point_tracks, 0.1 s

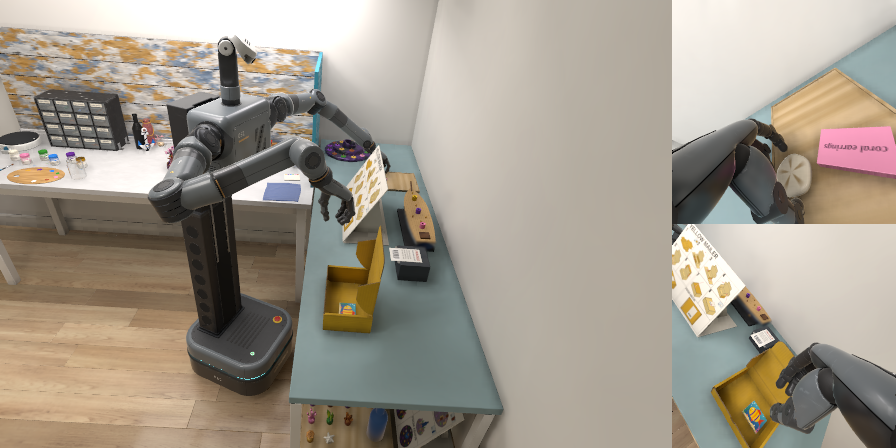R -8 -23 1148, -15 83 53, 94 -4 34, 21, tips 17 28 124, 25 65 125, 6 65 124, -14 66 121. L 230 -288 2148, -7 83 55, -97 7 -24, 44, tips 16 -5 120, 27 -87 122, 6 -44 75, -13 -40 67. Base. Camera 1838, 7 -83 -56
0: (338.7, 178.2, 1.084)
1: (325.5, 215.3, 1.141)
2: (338.7, 214.8, 1.155)
3: (0.017, 0.028, 0.124)
4: (0.025, 0.065, 0.125)
5: (0.006, 0.065, 0.124)
6: (-0.014, 0.066, 0.121)
10: (380.5, 149.3, 2.082)
11: (371.9, 170.2, 2.140)
12: (382.9, 169.7, 2.155)
13: (0.016, -0.005, 0.120)
14: (0.027, -0.087, 0.122)
15: (0.006, -0.044, 0.075)
16: (-0.013, -0.040, 0.067)
base: (0.000, 0.000, 0.000)

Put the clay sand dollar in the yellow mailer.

0: (338.3, 178.3, 1.083)
1: (325.2, 215.5, 1.141)
2: (338.4, 214.9, 1.154)
4: (0.026, 0.065, 0.125)
6: (-0.015, 0.066, 0.121)
10: (380.3, 150.4, 2.085)
11: (371.8, 171.3, 2.144)
12: (382.8, 170.8, 2.159)
13: (0.017, -0.005, 0.120)
14: (0.027, -0.087, 0.121)
16: (-0.013, -0.040, 0.066)
